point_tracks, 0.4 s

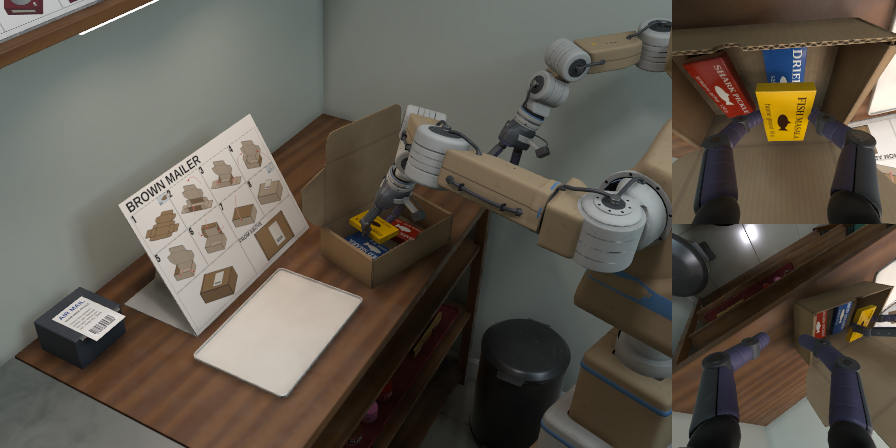R 344 -99 1710, -45 80 41, -74 -8 -67, 34, tips 0 -25 146, 0 25 147. L 93 3 1656, -25 60 76, -75 38 -54, 49, tips 0 35 145, 0 -30 146. Base. Camera 1058, 0 -81 -58
0: (517.3, 134.0, 1.662)
1: (495.4, 180.4, 1.728)
2: (480.9, 177.6, 1.693)
3: (0.000, -0.025, 0.146)
4: (0.000, 0.025, 0.147)
10: (394.6, 189.6, 1.564)
11: (365.9, 230.3, 1.637)
12: (388.8, 218.3, 1.674)
13: (0.000, 0.035, 0.145)
14: (0.000, -0.030, 0.146)
base: (0.000, 0.000, 0.000)

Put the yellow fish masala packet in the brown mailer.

0: (517.1, 134.1, 1.661)
1: (495.1, 180.5, 1.728)
2: (480.5, 177.8, 1.692)
3: (0.000, -0.026, 0.146)
10: (392.9, 208.7, 1.590)
11: (367.1, 246.3, 1.667)
12: (384.8, 236.7, 1.696)
13: (0.000, 0.004, 0.135)
14: (0.000, 0.014, 0.126)
